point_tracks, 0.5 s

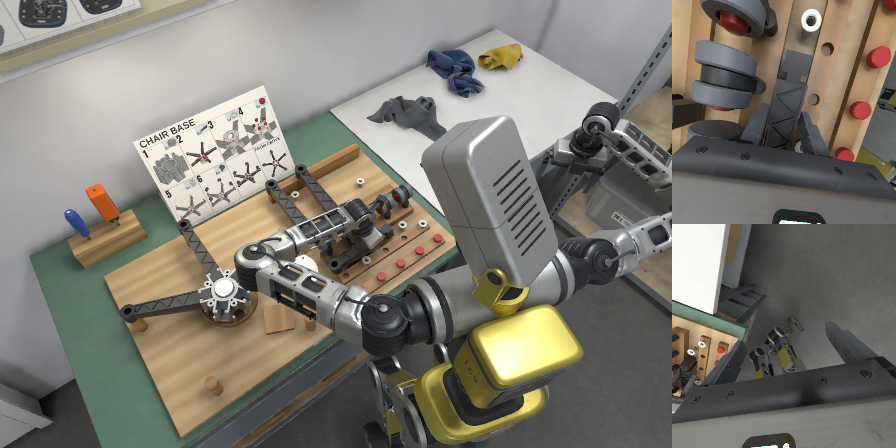R 582 -107 1137, 0 58 81, 96 23 -17, 110. L 97 49 1273, 22 35 91, 60 69 -41, 42. Base. Camera 1124, -1 -58 -81
0: (581.6, 147.9, 1.039)
1: (534.6, 176.0, 1.148)
2: (587.3, 187.0, 1.125)
10: (361.7, 225.5, 1.164)
11: (375.4, 247.7, 1.260)
12: (361.8, 232.5, 1.285)
base: (0.000, 0.000, 0.000)

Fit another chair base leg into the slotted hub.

10: (361.7, 226.0, 1.165)
11: (370.7, 242.8, 1.270)
12: (366.3, 238.0, 1.279)
